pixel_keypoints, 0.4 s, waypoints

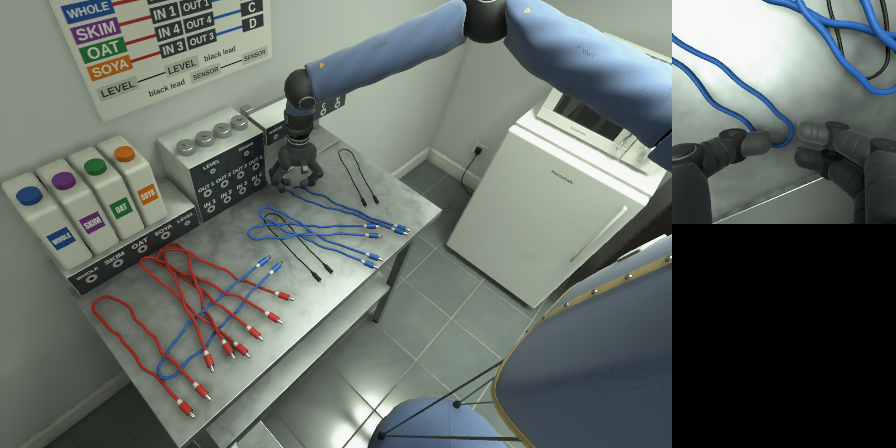R -124 -116 1197, -11 62 77, -96 14 -25, 23, tips 0 -24 158, 15 22 160, -15 22 160. Base. Camera 898, 10 -63 -77

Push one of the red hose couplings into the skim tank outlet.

R467397439471439448458448439t500500500i500500501m500500500 B500500500
